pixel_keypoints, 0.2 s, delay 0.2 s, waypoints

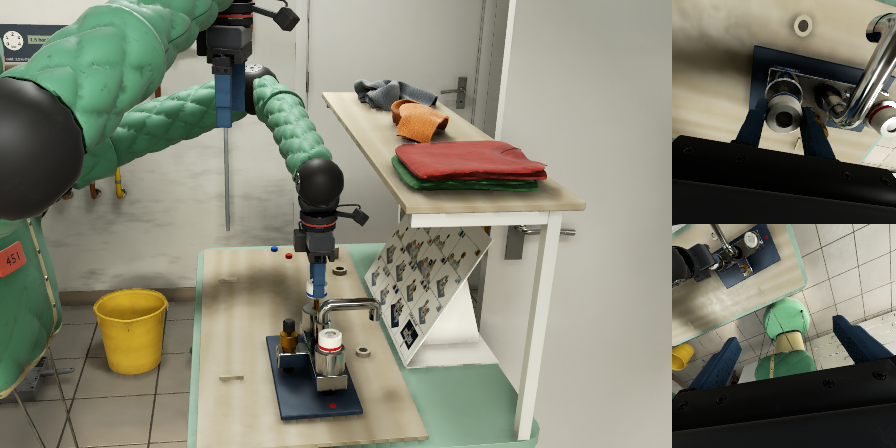R -152 -165 1064, -3 94 34, -3 34 -94, 110. L -36 119 1402, -3 94 35, 15 35 -92, 39. Camera 1593, 3 -94 -35

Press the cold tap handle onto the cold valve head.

R394202500402317500387343500 L482506502482602505478585499
